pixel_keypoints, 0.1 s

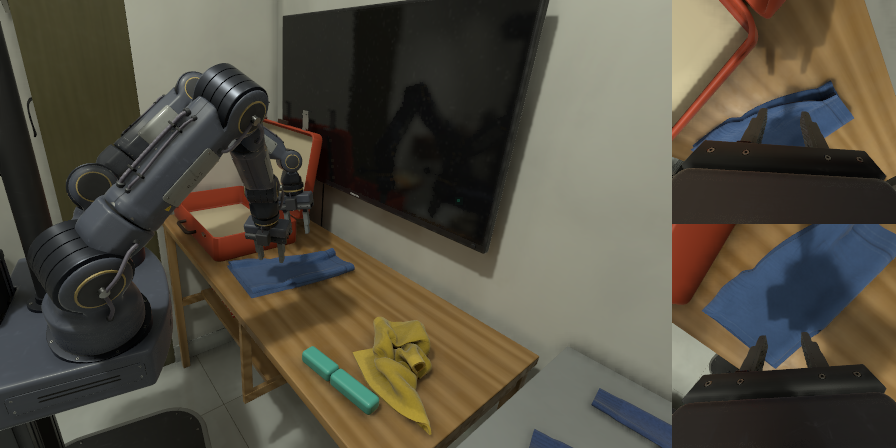R -179 89 1022, -1 78 63, 98 12 -14, 48. L -121 18 1188, 10 94 32, 98 -3 -20, 47. Base. Camera 581, 6 -92 -39

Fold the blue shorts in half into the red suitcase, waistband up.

R438499497427547494455550504 L455455494470508499449510491 B500500500
